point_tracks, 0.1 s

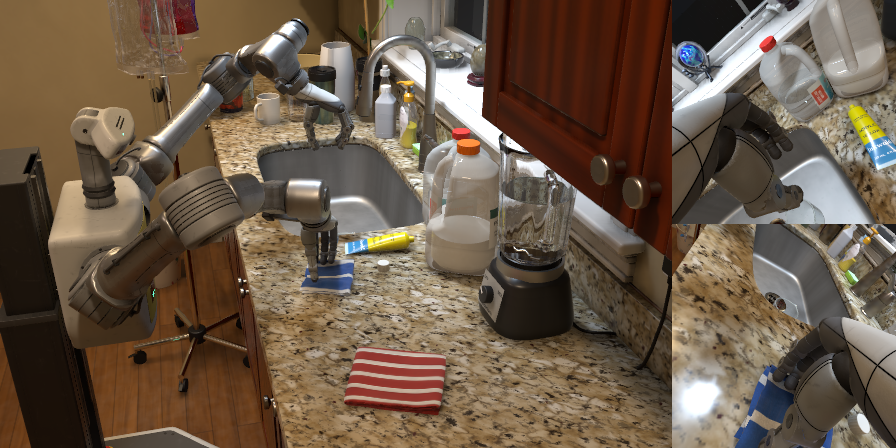R -41 84 1622, 3 89 45, 19 -44 87, 56, tips 10 -2 134, 25 69 135, 6 69 135, -11 70 131. L -18 -186 1728, 4 90 44, -99 11 -13, 40, tips 14 -23 134, 25 -79 135, 6 -79 135, -11 -79 131. Camera 1730, -3 -90 -44
0: (313.8, 212.1, 1.568)
1: (312.2, 270.4, 1.589)
2: (319.8, 253.4, 1.655)
3: (0.010, -0.002, 0.134)
4: (0.025, 0.069, 0.135)
5: (0.006, 0.069, 0.135)
6: (-0.011, 0.070, 0.131)
10: (324.5, 92.2, 1.675)
11: (314.2, 143.9, 1.724)
12: (340.0, 141.3, 1.732)
13: (0.014, -0.023, 0.134)
14: (0.025, -0.079, 0.135)
15: (0.006, -0.079, 0.135)
16: (-0.011, -0.079, 0.131)

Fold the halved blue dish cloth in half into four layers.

0: (313.4, 206.3, 1.562)
1: (311.9, 265.0, 1.583)
2: (319.5, 248.1, 1.649)
4: (0.025, 0.069, 0.136)
5: (0.006, 0.069, 0.136)
6: (-0.011, 0.071, 0.131)
10: (324.4, 92.1, 1.675)
11: (314.0, 143.8, 1.724)
12: (339.9, 141.2, 1.732)
13: (0.014, -0.022, 0.133)
14: (0.024, -0.080, 0.135)
15: (0.007, -0.079, 0.135)
16: (-0.011, -0.079, 0.132)
